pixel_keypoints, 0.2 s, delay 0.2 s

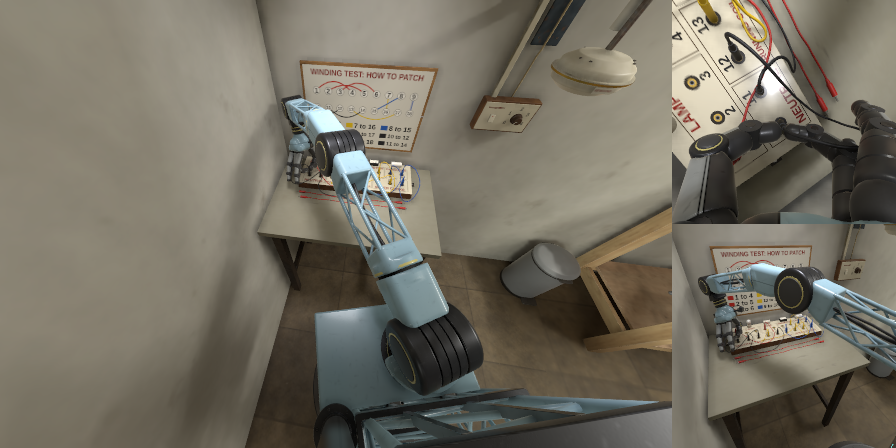R -132 -257 1081, 16 82 54, -68 49 -54, 2, tips 0 -15 158, 30 96 176, 0 10 159, -30 97 175. Base. Camera 787, 0 -59 -81

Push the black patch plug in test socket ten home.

R466382499475417502469421494t500494500i500521487m500507500r500524485 B500500500
